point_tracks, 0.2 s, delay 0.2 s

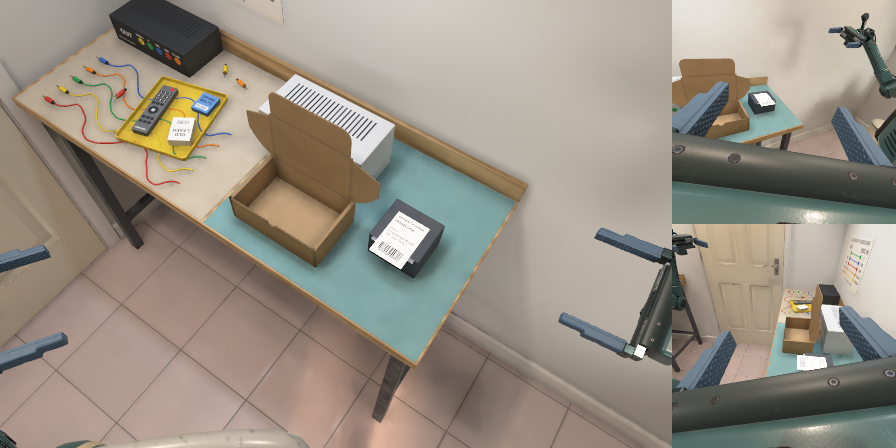R 316 68 652, -86 -40 32, 48 -85 21, 110. L -350 87 630, 91 -31 28, 40 81 -42, 110. Base. Camera 1002, 1 -53 -85
0: (691.3, 321.7, 0.614)
1: (567.8, 323.5, 0.639)
2: (607.1, 232.6, 0.666)
10: (-67.4, 331.3, 0.596)
11: (54.3, 344.0, 0.603)
12: (35.8, 250.0, 0.657)
base: (0.000, 0.000, 0.000)

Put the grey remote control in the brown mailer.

0: (691.2, 321.4, 0.614)
1: (567.7, 323.2, 0.639)
2: (607.0, 232.3, 0.667)
10: (-67.4, 331.0, 0.596)
11: (54.4, 343.7, 0.603)
12: (35.9, 249.7, 0.657)
base: (0.016, 0.046, -0.044)
